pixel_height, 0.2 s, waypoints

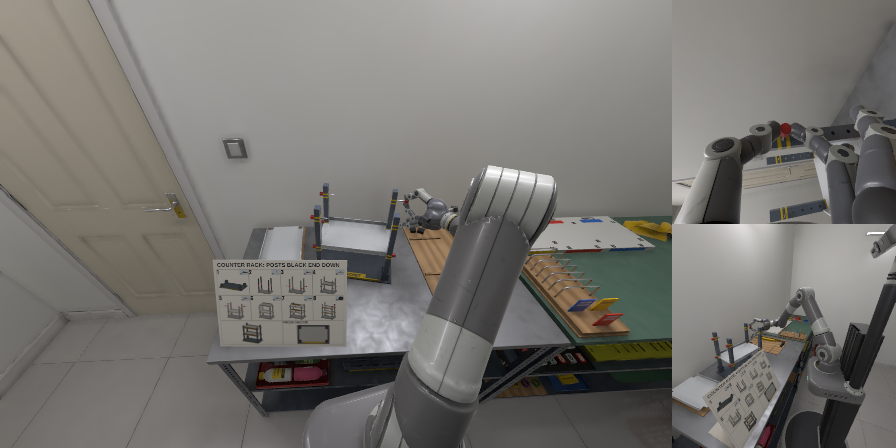R 287 508 755, -48 15 86, 0 98 -17, 9, tips 0 -15 175, 30 95 176, 0 17 177, -30 94 176. Base. Camera 806, 0 64 77, 100 0 0

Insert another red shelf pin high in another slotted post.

R405201298500500500491t500519491i500501500m500468484r500500499 B500500500
